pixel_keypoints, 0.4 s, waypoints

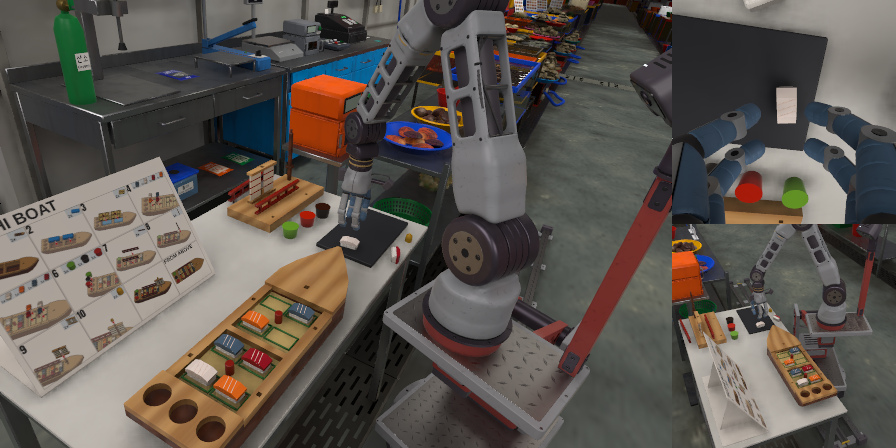R 45 -13 1165, -9 86 51, -34 45 -82, 37, tips 18 -27 146, 18 26 146, -18 26 146, -18 -26 146. Base. Camera 1507, 10 -85 -52

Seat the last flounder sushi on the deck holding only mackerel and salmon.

R518453516516503519509520514t500499500i500501500m500500500r500500500 B500500500
